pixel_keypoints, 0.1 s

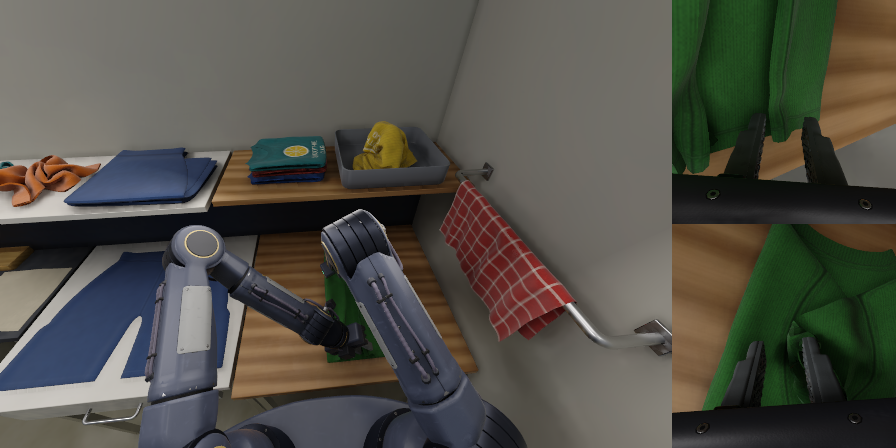R 1 168 913, -4 33 94, 87 -45 19, 29. L 81 366 714, 59 55 59, 80 -47 -36, 28. Base. Head -5 43. Camera 1553, 0 -72 -69

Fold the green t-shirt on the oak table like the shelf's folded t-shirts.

R498555495490569495504558497 L497665490529677491512685496 B500500500 E501500
